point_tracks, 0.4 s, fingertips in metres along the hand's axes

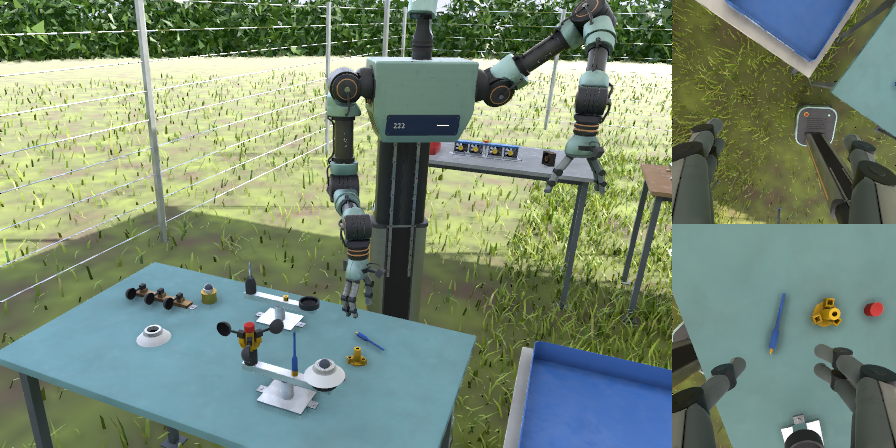R 66 233 1536, 3 96 27, -54 24 -80, 75, tips 0 -51 146, 12 41 147, -12 41 147. L 654 -100 1484, -2 93 36, -99 2 -10, 126, tips 0 75 145, 12 -74 147, -12 -74 147. Base. Camera 885, 2 -93 -36
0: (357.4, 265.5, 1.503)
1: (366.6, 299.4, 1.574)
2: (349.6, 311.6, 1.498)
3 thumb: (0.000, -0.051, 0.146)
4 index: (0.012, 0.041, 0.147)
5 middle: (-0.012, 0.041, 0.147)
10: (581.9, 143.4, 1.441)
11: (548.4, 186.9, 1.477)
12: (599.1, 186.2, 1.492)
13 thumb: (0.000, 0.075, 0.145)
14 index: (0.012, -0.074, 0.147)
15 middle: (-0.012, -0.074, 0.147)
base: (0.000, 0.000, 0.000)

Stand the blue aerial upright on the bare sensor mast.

0: (363.5, 283.2, 1.519)
1: (369.7, 316.8, 1.581)
2: (353.9, 324.2, 1.542)
3 thumb: (0.000, -0.036, 0.146)
4 index: (0.012, 0.022, 0.147)
5 middle: (-0.012, 0.022, 0.147)
10: (581.6, 143.3, 1.441)
11: (548.2, 186.9, 1.477)
12: (598.8, 186.0, 1.492)
